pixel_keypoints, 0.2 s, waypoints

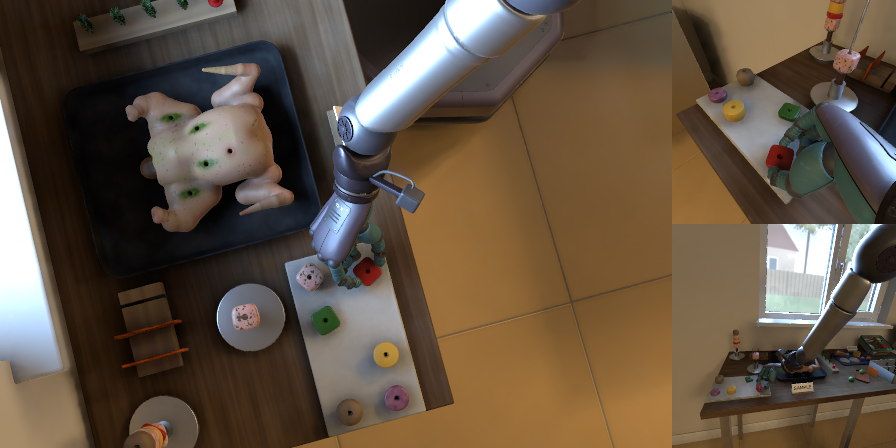R 42 64 1304, 38 50 78, -75 66 -7, 16, tips 15 25 124, 15 68 125, 6 43 67, -10 40 59, -21 40 53. Camera 1333, 0 -10 -99

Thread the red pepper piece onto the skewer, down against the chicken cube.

R493501475532560476520575477t500503500i500497500m500501498r500500499l500501499
